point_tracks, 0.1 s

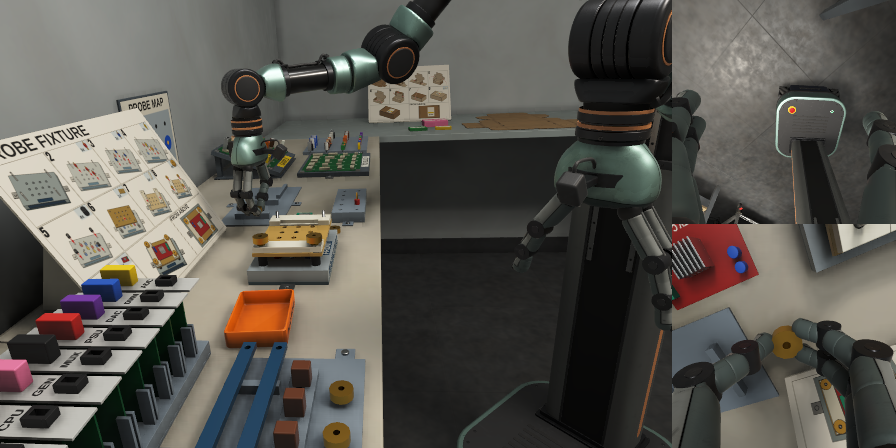R -163 -36 945, 5 94 34, -40 33 -85, 14, tips 0 -16 144, 12 14 146, -12 16 146. L 260 60 475, 5 94 35, -61 -25 75, 126, tips 0 75 145, 12 -74 147, -12 -74 147. Base. Camera 348, -5 -94 -35
0: (248.6, 147.3, 0.904)
1: (259.8, 203.1, 0.959)
2: (250.7, 208.1, 0.930)
3: (0.000, -0.016, 0.144)
4: (0.012, 0.014, 0.146)
5: (-0.012, 0.016, 0.146)
10: (605.1, 167.4, 0.434)
11: (522.4, 259.7, 0.530)
12: (669.3, 308.7, 0.420)
13: (0.000, 0.075, 0.145)
14: (0.012, -0.074, 0.147)
15: (-0.012, -0.074, 0.147)
base: (0.000, 0.000, 0.000)

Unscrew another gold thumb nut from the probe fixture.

0: (246.4, 155.7, 0.920)
1: (257.2, 211.3, 0.968)
2: (249.1, 213.9, 0.955)
3: (0.000, 0.003, 0.135)
4: (0.012, -0.001, 0.139)
5: (-0.012, 0.000, 0.139)
10: (605.3, 167.7, 0.433)
11: (522.4, 259.9, 0.530)
12: (669.4, 309.1, 0.420)
